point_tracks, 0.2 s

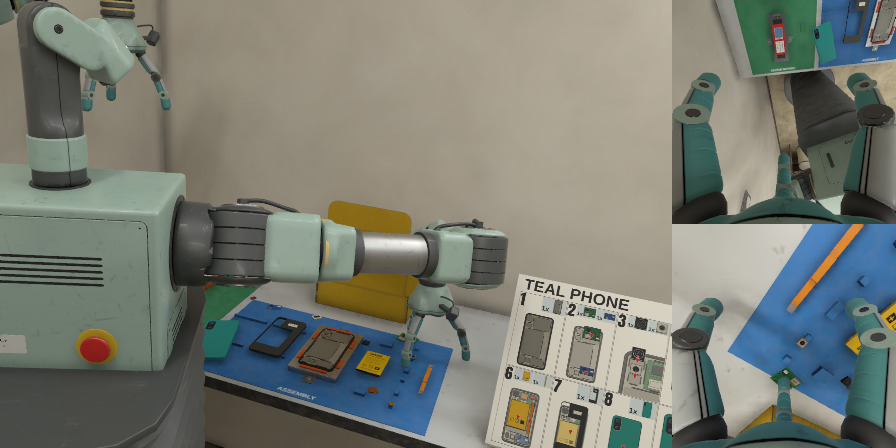R 194 268 1217, -4 98 21, -98 -8 19, 142, tips 0 -80 147, 69 40 146, -69 40 147. L -410 -237 1094, -8 94 33, 99 5 9, 142, tips 0 82 147, 71 -41 147, -71 -41 147. Base. Camera 666, 7 -94 -33
0: (430.5, 295.3, 1.191)
1: (465.3, 353.5, 1.202)
2: (388.4, 344.3, 1.232)
3: (0.000, -0.080, 0.147)
4: (0.069, 0.040, 0.146)
5: (-0.069, 0.040, 0.147)
10: (117.8, 33.4, 1.054)
11: (164.2, 102.2, 1.101)
12: (77.1, 96.4, 1.087)
13: (0.000, 0.082, 0.147)
14: (0.071, -0.041, 0.147)
15: (-0.071, -0.041, 0.147)
base: (0.000, 0.000, 0.000)

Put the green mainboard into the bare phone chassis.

0: (443.5, 299.0, 1.184)
1: (478.5, 357.5, 1.193)
2: (401.4, 348.6, 1.224)
5: (-0.066, 0.037, 0.148)
10: (117.9, 33.5, 1.055)
11: (164.3, 102.3, 1.101)
12: (77.2, 96.5, 1.087)
